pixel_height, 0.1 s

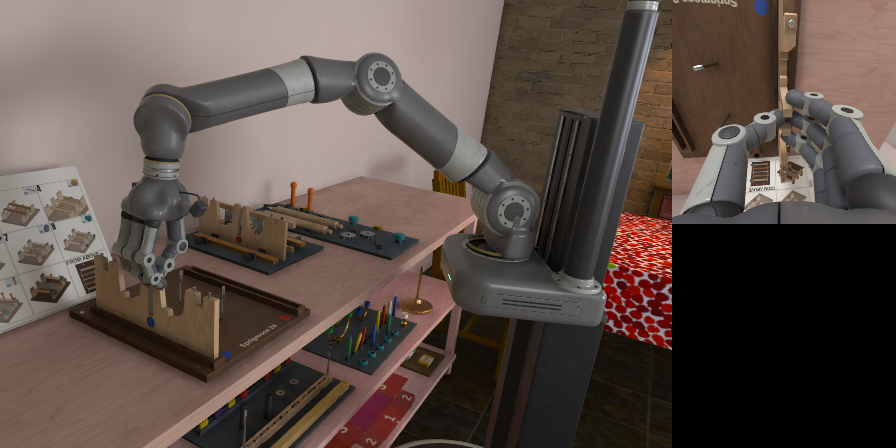R -292 402 887, -5 100 -8, -53 -10 -84, 0, tips 0 -10 175, 30 10 177, 0 14 178, -30 7 176. Base. Camera 543, 3 30 95, 100 -9 0

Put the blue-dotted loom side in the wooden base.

R153275136500500500499t500525486i500486493m500480491r500495498
